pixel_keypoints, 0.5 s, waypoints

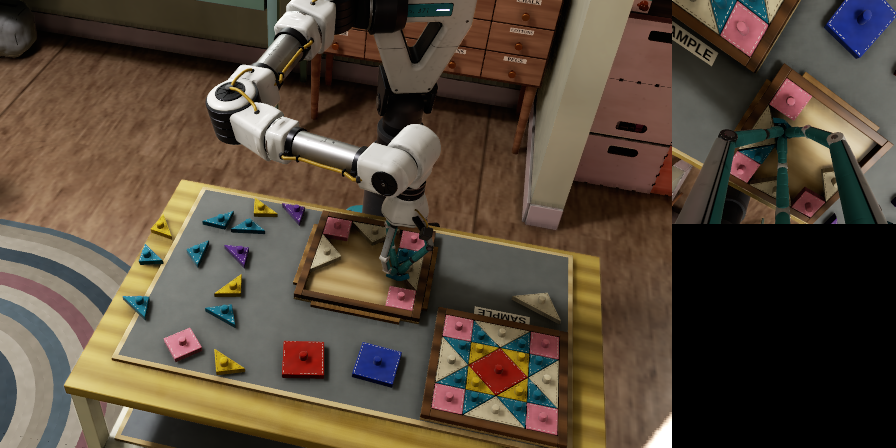R 120 87 1530, -4 72 69, -99 -12 7, 4, tips 0 -7 199, 5 6 200, -10 3 200. Base. Camera 1992, 5 -72 -69

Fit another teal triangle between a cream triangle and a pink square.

R567507506568572506553570506t500514495i483487492m521491491 B500500500
